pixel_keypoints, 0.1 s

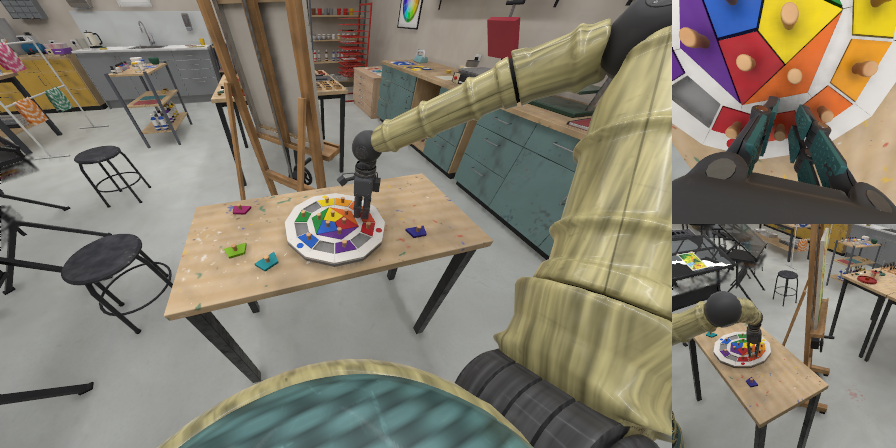R 91 -47 783, 1 73 68, 23 -66 71, 24. Base. Head -21 43. Camera 1348, 0 -73 -68

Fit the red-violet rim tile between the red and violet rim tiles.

R527434497524484497526472497 B500500500 E501500
